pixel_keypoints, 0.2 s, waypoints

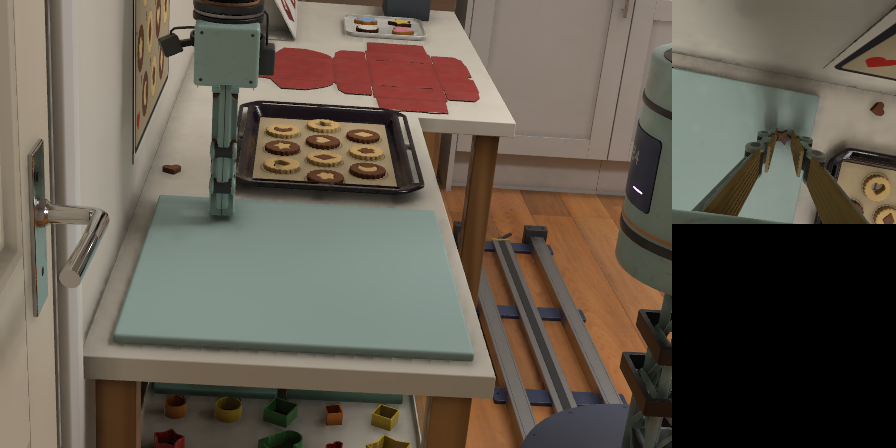R -153 -43 1511, -7 92 39, -7 -39 92, 28. Camera 1399, 7 -92 -39

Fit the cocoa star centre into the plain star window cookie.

R416268547409399547416385543
